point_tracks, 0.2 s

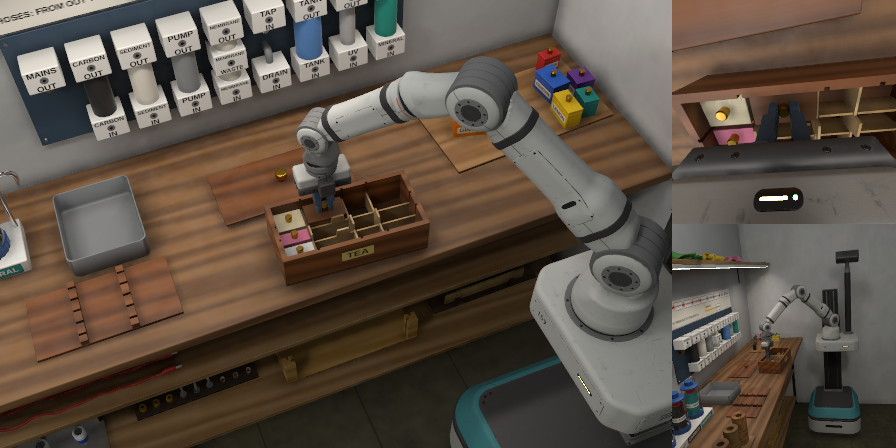R -25 -40 1798, 4 63 78, 95 -25 16, 14. Base. Camera 1463, -3 -62 -78
0: (320.2, 166.0, 1.704)
1: (315.5, 206.3, 1.795)
2: (330.7, 202.3, 1.800)
base: (0.000, 0.000, 0.000)

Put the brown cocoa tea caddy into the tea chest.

0: (320.5, 167.9, 1.708)
1: (317.3, 207.5, 1.799)
2: (329.3, 204.4, 1.803)
